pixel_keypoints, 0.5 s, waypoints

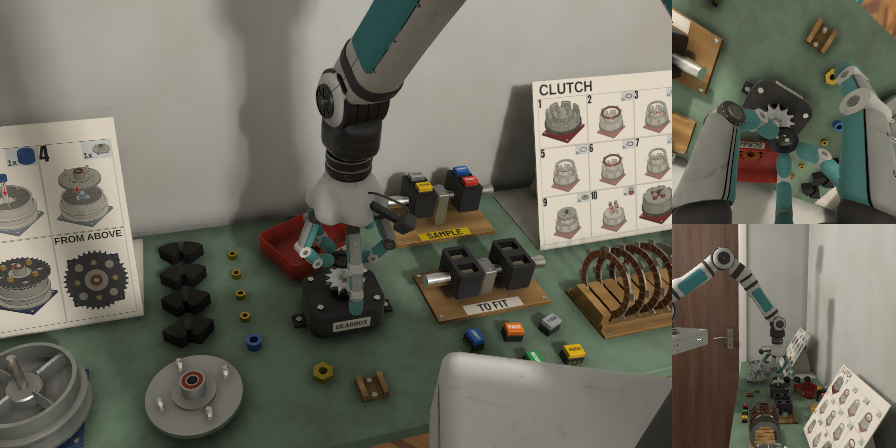R 9 51 822, -5 80 60, -99 -11 7, 30, tips 0 -23 133, 90 -29 145, 13 18 132, -13 19 133, -93 -30 143. Base. Camera 664, 4 -79 -61

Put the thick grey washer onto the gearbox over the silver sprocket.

R514458522521561521498556522t500506497i500500500m497495497r503496497l502501501 B500499500
